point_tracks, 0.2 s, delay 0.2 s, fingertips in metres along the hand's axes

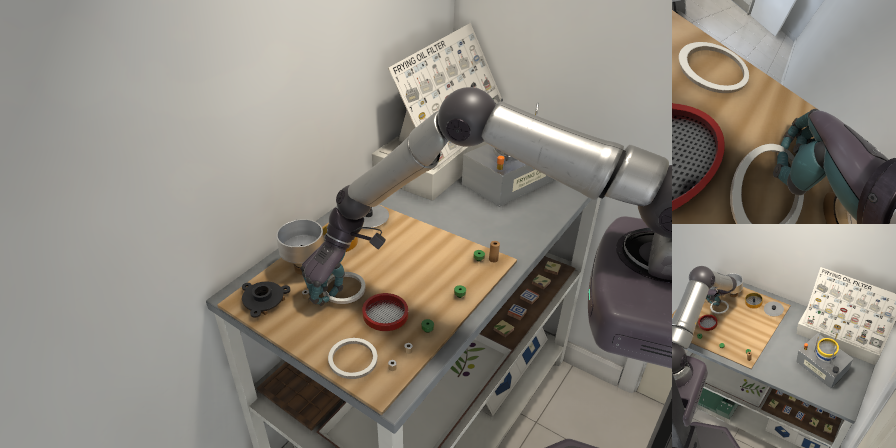R -19 173 1282, 8 80 59, -76 44 -49, 0, tips 18 34 106, 20 53 108, 7 43 68, -10 40 60, -21 40 55. Base. Camera 1769, -8 -81 -59
0: (321.4, 258.8, 1.212)
1: (329.9, 297.0, 1.287)
2: (323.2, 301.4, 1.277)
3 thumb: (0.018, 0.034, 0.106)
4 index: (0.020, 0.053, 0.108)
5 middle: (0.007, 0.043, 0.068)
6 ring: (-0.010, 0.040, 0.060)
7 little: (-0.021, 0.040, 0.055)
base: (0.000, 0.000, 0.000)

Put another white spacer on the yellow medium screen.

0: (320.8, 254.4, 1.204)
1: (329.5, 293.1, 1.280)
2: (322.7, 297.5, 1.270)
3 thumb: (0.018, 0.039, 0.104)
4 index: (0.020, 0.047, 0.104)
5 middle: (0.007, 0.043, 0.063)
6 ring: (-0.010, 0.041, 0.057)
7 little: (-0.021, 0.041, 0.052)
